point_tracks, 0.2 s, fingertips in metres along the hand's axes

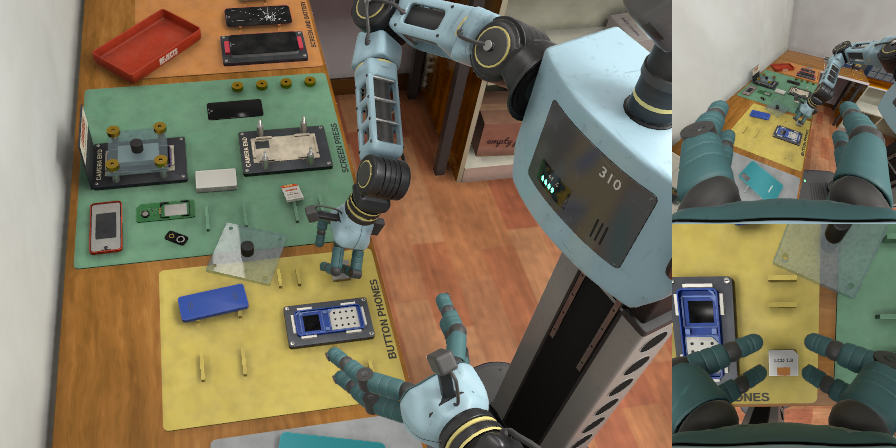R -14 66 1313, -41 63 66, -17 -76 63, 36, tips 19 -26 110, 19 26 111, -19 26 110, -19 -26 111. L 63 127 790, -42 -50 76, 89 -40 23, 112, tips 19 66 131, 19 -66 131, -19 -66 131, -19 66 131. Base. Camera 1087, 5 -64 -76
0: (355.4, 217.0, 1.234)
1: (329.5, 272.4, 1.296)
2: (324.5, 247.6, 1.331)
3 thumb: (0.019, -0.026, 0.110)
4 index: (0.019, 0.026, 0.111)
5 middle: (-0.019, 0.026, 0.110)
6 ring: (-0.019, -0.026, 0.111)
10: (455.0, 419.5, 0.699)
11: (446.4, 314.5, 0.804)
12: (339.7, 368.7, 0.775)
13 thumb: (0.019, 0.066, 0.131)
14 index: (0.019, -0.066, 0.131)
15 middle: (-0.019, -0.066, 0.131)
16 ring: (-0.019, 0.066, 0.131)
base: (0.000, 0.000, 0.000)

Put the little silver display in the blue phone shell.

0: (355.8, 219.9, 1.239)
1: (330.0, 275.0, 1.301)
2: (324.9, 250.1, 1.336)
3 thumb: (0.019, -0.026, 0.111)
5 middle: (-0.019, 0.026, 0.111)
10: (454.8, 419.8, 0.699)
11: (446.2, 314.6, 0.804)
12: (339.6, 368.8, 0.775)
